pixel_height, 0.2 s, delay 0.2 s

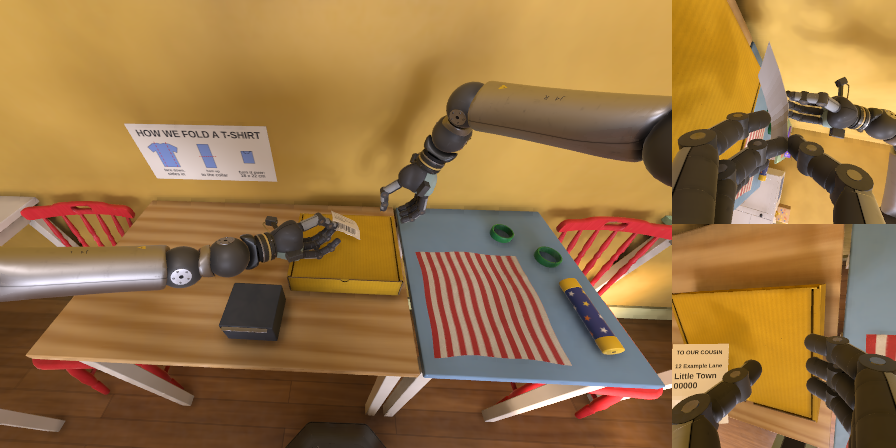R 158 472 509, -35 94 1, 94 35 -3, 40, tips 0 -30 145, 23 27 147, 0 28 146, -23 28 146. L -12 451 416, 83 21 51, 17 -98 13, 0, tips 0 11 145, 23 -21 146, 0 -3 143, -23 -21 146. Base. Head 2 46. Camera 632, 0 72 69, 100 0 0

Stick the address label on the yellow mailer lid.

R394208160500500500501t500500500i500500500m500500500r500500500 L333227175489502508500t500497499i500499500m500505497r500500500 B500500500 E500500
